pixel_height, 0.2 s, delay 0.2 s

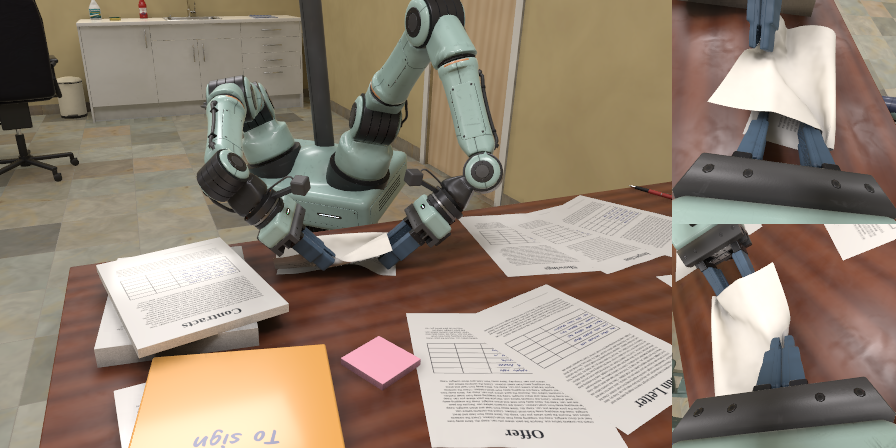R -21 436 883, 71 70 7, -7 18 -98, 5. L 89 453 937, -74 67 -5, -6 0 100, 40. Camera 472, 0 39 92, 100 0 0

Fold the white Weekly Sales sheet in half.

R325256031515500498495 L385254017500500499501
